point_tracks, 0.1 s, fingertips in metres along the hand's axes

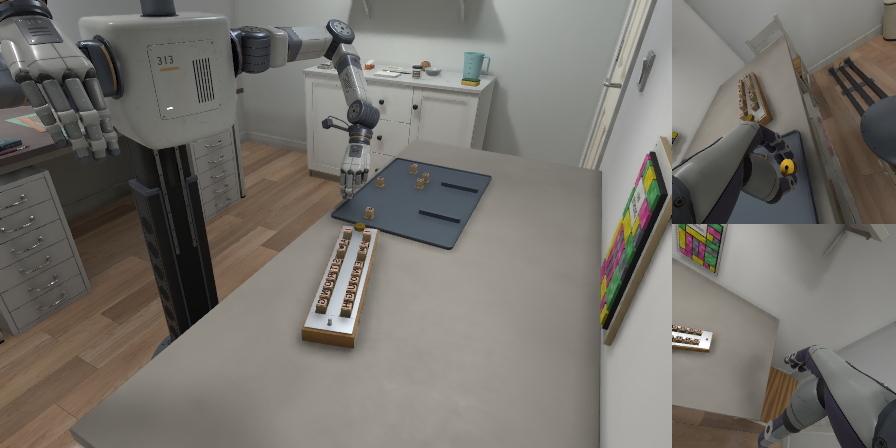R -312 -110 528, -1 86 50, 73 35 -59, 96, tips 15 -12 123, 21 106 124, 4 106 125, -13 107 122, -28 104 102. L 37 -90 1201, -1 86 50, 23 -49 84, 18, tips 15 -29 124, 24 -61 126, 6 -63 125, -10 -41 57, -21 -40 52. Base. Camera 1434, 1 -86 -50
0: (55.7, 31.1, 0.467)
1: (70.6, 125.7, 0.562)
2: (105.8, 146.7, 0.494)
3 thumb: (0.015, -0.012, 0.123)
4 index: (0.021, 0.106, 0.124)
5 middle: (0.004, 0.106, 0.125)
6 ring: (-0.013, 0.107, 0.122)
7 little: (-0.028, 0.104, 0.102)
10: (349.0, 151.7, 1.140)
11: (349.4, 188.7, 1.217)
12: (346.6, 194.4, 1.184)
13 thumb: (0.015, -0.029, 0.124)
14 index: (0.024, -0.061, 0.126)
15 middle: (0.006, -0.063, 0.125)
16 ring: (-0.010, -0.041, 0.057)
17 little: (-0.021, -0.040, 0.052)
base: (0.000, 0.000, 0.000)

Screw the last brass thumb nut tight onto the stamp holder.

0: (55.4, 30.9, 0.467)
1: (70.3, 125.6, 0.562)
2: (105.5, 146.5, 0.494)
10: (349.3, 139.2, 1.122)
11: (349.1, 178.7, 1.193)
12: (347.4, 182.0, 1.173)
13 thumb: (0.016, -0.042, 0.120)
14 index: (0.023, -0.053, 0.123)
15 middle: (0.006, -0.056, 0.122)
16 ring: (-0.011, -0.042, 0.056)
17 little: (-0.021, -0.041, 0.051)
